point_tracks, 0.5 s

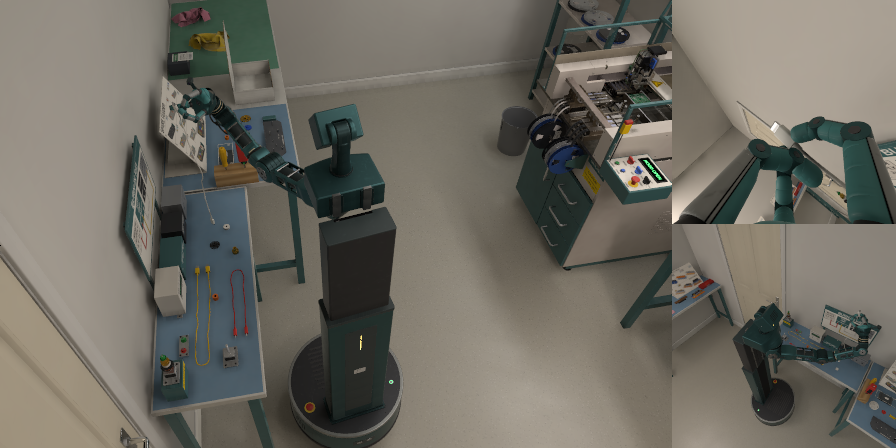R -524 -383 1786, -59 30 -75, -23 83 51, 27, tips 0 30 106, 15 9 136, -15 9 136. Base. Camera 2606, -1 -66 -75
0: (202.9, 101.0, 1.876)
1: (175.3, 98.9, 1.774)
2: (174.1, 112.4, 1.798)
3: (0.000, 0.030, 0.106)
4: (0.015, 0.009, 0.136)
5: (-0.015, 0.009, 0.136)
base: (0.000, 0.000, 0.000)

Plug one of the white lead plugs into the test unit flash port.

0: (202.9, 101.0, 1.876)
1: (175.2, 99.5, 1.774)
2: (174.1, 111.9, 1.796)
3: (0.000, 0.029, 0.107)
4: (-0.014, -0.008, 0.106)
5: (0.013, -0.007, 0.106)
base: (0.038, 0.000, 0.000)
